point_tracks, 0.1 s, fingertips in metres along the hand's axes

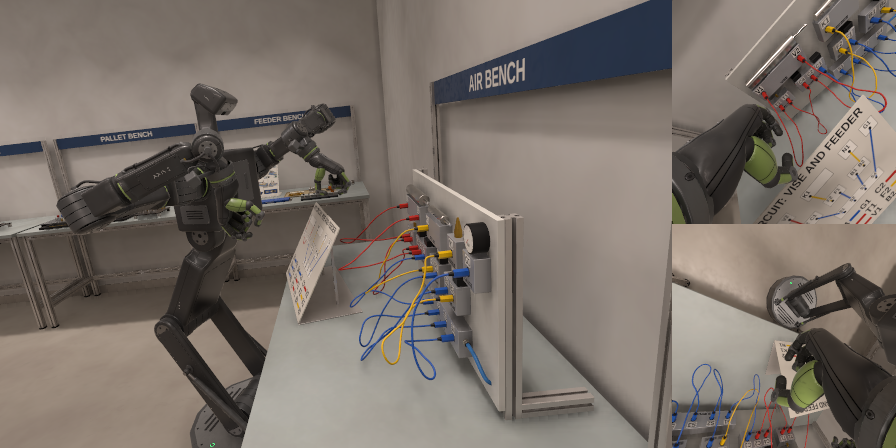R -184 18 939, 80 57 19, -58 63 52, 15, tips 17 26 107, 17 68 108, 6 44 74, -10 40 66, -21 39 60. L -9 -85 1238, 8 96 26, -99 5 15, 18, tips 17 -24 107, 17 -70 108, 6 -43 74, -10 -40 66, -21 -39 59. Base. Camera 554, -11 -96 -25
0: (213.3, 200.7, 0.916)
1: (260.3, 225.9, 0.930)
2: (253.4, 234.9, 0.948)
3 thumb: (0.017, 0.026, 0.107)
4 index: (0.017, 0.068, 0.108)
5 middle: (0.006, 0.044, 0.074)
6 ring: (-0.010, 0.040, 0.066)
7 little: (-0.021, 0.039, 0.060)
10: (328.8, 156.7, 1.207)
11: (326.2, 195.9, 1.241)
12: (338.2, 195.2, 1.235)
13 thumb: (0.017, -0.024, 0.107)
14 index: (0.017, -0.070, 0.108)
15 middle: (0.006, -0.043, 0.074)
16 ring: (-0.010, -0.040, 0.066)
17 little: (-0.021, -0.039, 0.059)
base: (0.000, 0.000, 0.000)

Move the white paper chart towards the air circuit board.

0: (211.9, 201.3, 0.913)
1: (259.2, 226.5, 0.927)
2: (252.2, 235.6, 0.945)
5 middle: (0.006, 0.044, 0.075)
10: (327.9, 156.7, 1.204)
11: (325.3, 196.0, 1.238)
12: (337.4, 195.3, 1.232)
17 little: (-0.022, -0.039, 0.059)
base: (-0.015, -0.034, 0.100)
